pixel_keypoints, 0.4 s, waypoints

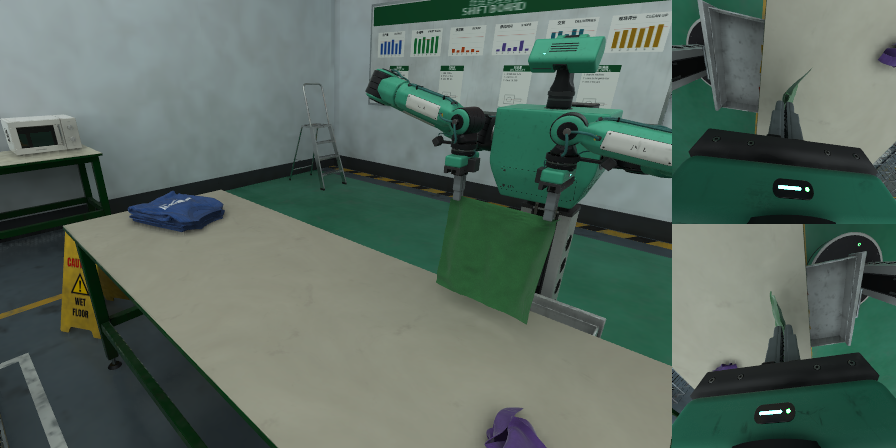R 350 -82 1102, 1 93 38, 70 -27 66, 3. L 526 -22 949, -1 93 38, -69 27 -67, 2. Base. Camera 1459, 0 -93 -37

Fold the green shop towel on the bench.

R626395499619458502622456496 L722415498711488500713486495 B428557501
